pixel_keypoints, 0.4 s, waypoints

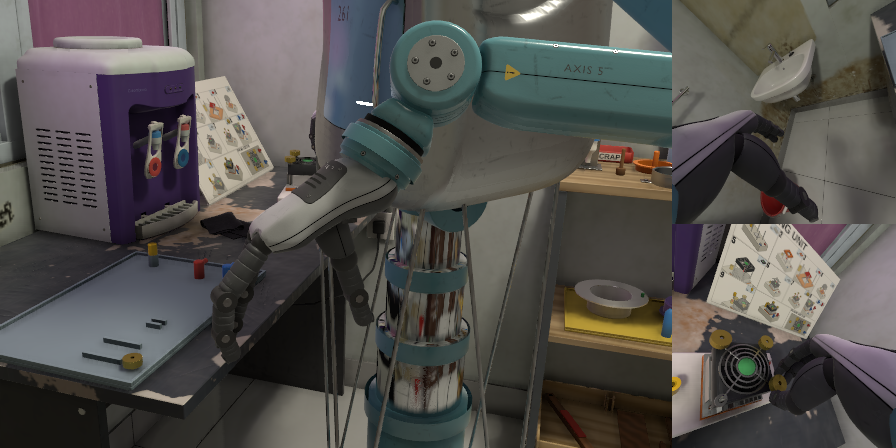R -26 -175 1590, -2 95 30, -61 -25 75, 17, tips 13 31 124, 24 64 125, 7 62 124. L -30 81 533, -2 95 31, 90 -11 41, 96, tips 15 12 123, 21 -106 124, 4 -106 125. Base. Camera 1163, 2 -95 -31

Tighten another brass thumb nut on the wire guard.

R488315500486391502489388497t504513496i499495499m500498499 L461433500524630500391669500 B500500500
